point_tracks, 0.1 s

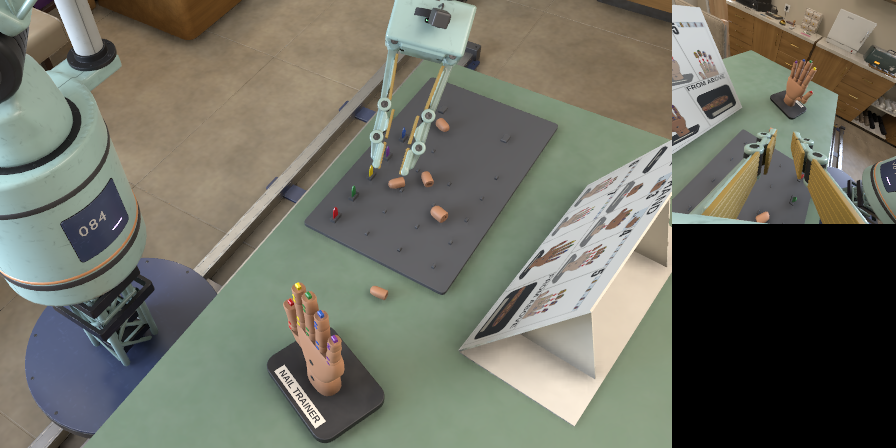R 88 -104 1087, -26 96 8, -96 -26 4, 30. Base. Camera 968, -5 -63 -78
0: (413.6, 78.9, 1.077)
1: (408.3, 159.7, 1.086)
2: (376.9, 151.2, 1.088)
base: (0.000, 0.000, 0.000)

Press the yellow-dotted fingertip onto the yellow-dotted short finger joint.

0: (417.0, 70.8, 1.110)
1: (418.9, 148.9, 1.136)
2: (388.2, 144.0, 1.135)
